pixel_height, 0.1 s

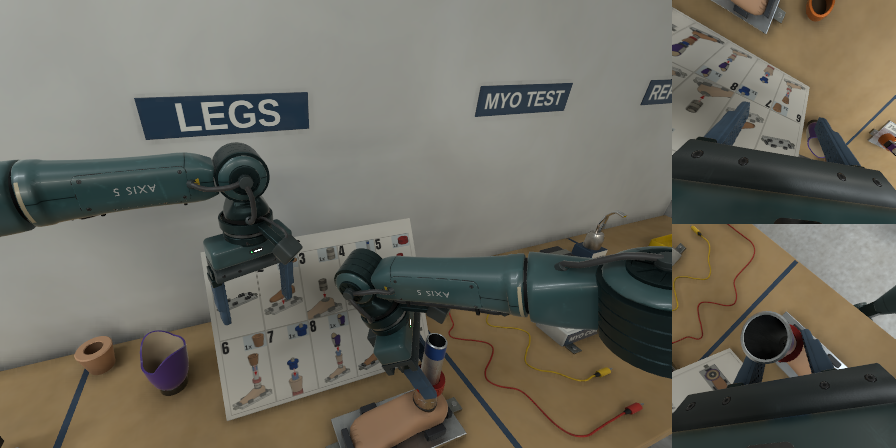R 146 449 329, 53 83 -15, -26 0 -97, 46. L -121 333 370, -1 100 0, -82 -1 -57, 88. Base. Camera 571, 0 47 88, 100 0 0

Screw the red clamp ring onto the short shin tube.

R427374122500500500514 L257301238 B500500500
